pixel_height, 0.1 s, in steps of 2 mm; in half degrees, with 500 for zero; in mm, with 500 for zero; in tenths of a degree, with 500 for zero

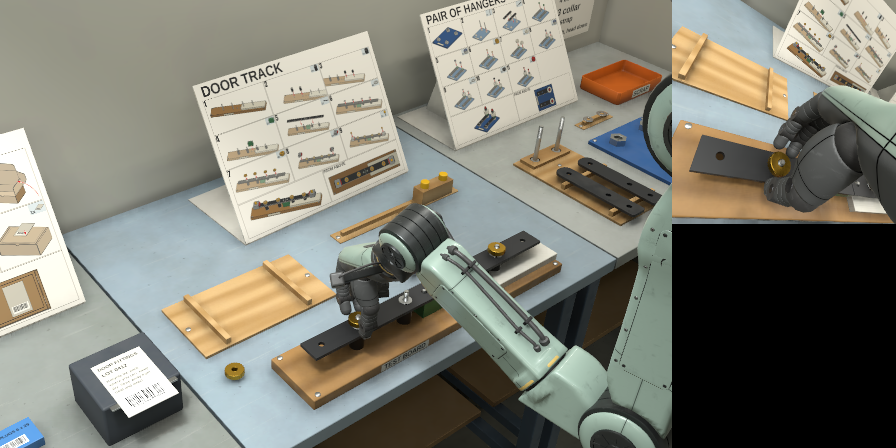R 67 880 1014, 0 100 0, -30 0 95, 38, tips 19 28 149, 31 85 150, 8 84 150, -13 48 80. Base. Camera 1812, 2 57 82, 100 -4 0

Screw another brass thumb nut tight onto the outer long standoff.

R358314466500469500499t500501500i500500500m500499500r500500499 B500500500
